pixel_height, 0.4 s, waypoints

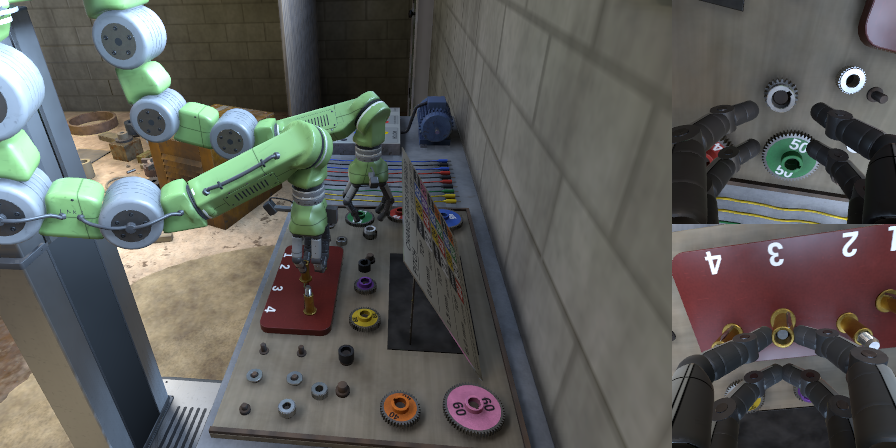R -65 557 750, -1 100 0, 20 0 98, 13, tips 18 -15 146, 18 14 146, -18 4 146, -18 -8 146. L 58 583 986, -1 100 0, -100 -1 -8, 41, tips 18 29 146, 18 -28 147, -18 -28 147, -18 28 147. Base. Camera 656, -2 53 85, 100 4 0

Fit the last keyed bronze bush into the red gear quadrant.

R313273073500500499487t500501499i500500500m500499500r500501500 L368213069500502499501t500501500i500500500m500500500r500500500 B500500500
